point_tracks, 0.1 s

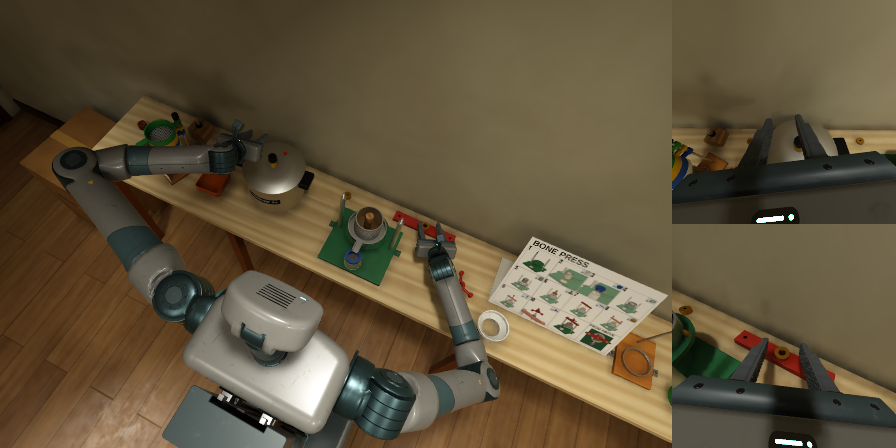R 344 9 1512, 2 -54 84, 100 7 2, 58. L -255 -287 1329, 21 -43 88, 96 27 -9, 42. Base. Camera 1411, 5 -45 -89
0: (433.6, 244.4, 1.411)
1: (417.3, 224.6, 1.511)
2: (438.2, 226.1, 1.512)
10: (241.5, 144.7, 1.224)
11: (265.5, 137.4, 1.326)
12: (247.6, 132.6, 1.332)
base: (0.000, 0.000, 0.000)

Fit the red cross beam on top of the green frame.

0: (430.8, 243.2, 1.447)
1: (416.6, 224.0, 1.547)
2: (434.7, 225.3, 1.548)
10: (241.6, 144.6, 1.224)
11: (265.6, 137.4, 1.327)
12: (247.8, 132.6, 1.332)
